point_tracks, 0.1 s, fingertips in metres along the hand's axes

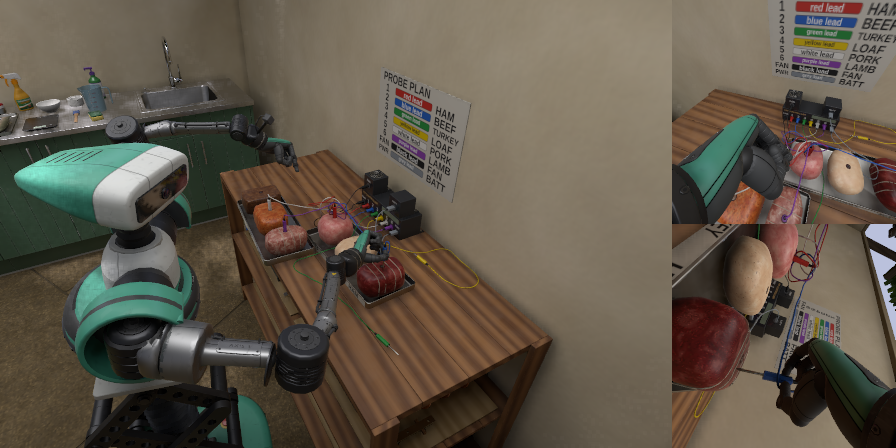R 154 77 1186, 93 8 36, -22 -67 71, 0, tips 14 36 106, 19 56 108, 7 46 62, -10 43 56, -22 42 51. L -133 -181 1310, 51 83 22, -46 48 -75, 0, tips 21 -44 80, 17 -47 124, 6 -43 74, -10 -40 66, -22 -38 60. Base. Camera 905, 0 -82 -57
0: (349.7, 246.7, 1.142)
1: (387.8, 251.4, 1.178)
2: (385.7, 246.5, 1.193)
3 thumb: (0.014, 0.036, 0.106)
4 index: (0.019, 0.056, 0.108)
5 middle: (0.007, 0.046, 0.062)
6 ring: (-0.010, 0.043, 0.056)
7 little: (-0.022, 0.042, 0.051)
10: (274.9, 135.8, 1.284)
11: (293.0, 169.1, 1.303)
12: (296.3, 166.8, 1.318)
13 thumb: (0.021, -0.044, 0.080)
14 index: (0.017, -0.047, 0.124)
15 middle: (0.006, -0.043, 0.074)
16 ring: (-0.010, -0.040, 0.066)
17 little: (-0.022, -0.038, 0.060)
base: (0.000, 0.000, 0.000)

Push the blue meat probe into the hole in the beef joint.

0: (349.8, 247.4, 1.144)
1: (387.8, 252.0, 1.180)
2: (385.7, 247.2, 1.194)
3 thumb: (0.021, 0.060, 0.090)
4 index: (0.024, 0.033, 0.090)
7 little: (-0.022, 0.042, 0.050)
10: (275.0, 135.7, 1.285)
11: (293.1, 169.1, 1.303)
12: (296.4, 166.8, 1.318)
13 thumb: (0.021, -0.045, 0.080)
14 index: (0.017, -0.048, 0.125)
15 middle: (0.007, -0.043, 0.074)
16 ring: (-0.010, -0.041, 0.067)
